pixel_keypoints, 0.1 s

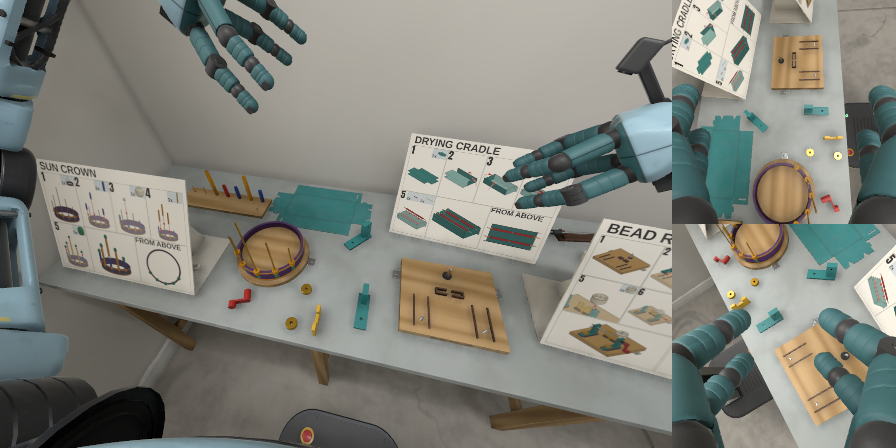R 248 -57 314, -59 25 77, 65 -41 63, 46, tips 19 -30 131, 19 32 131, -19 32 131, -19 -32 131. L -76 -196 299, 73 51 45, -19 79 -58, 112, tips 19 66 131, 19 -66 131, -19 -66 131, -19 66 131. Base. Camera 596, 0 -68 -74

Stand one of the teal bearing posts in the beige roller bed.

R746409753638478694645452665t500501500i500499500m500499500r500501500 L338130500418299499454233500 B500500500
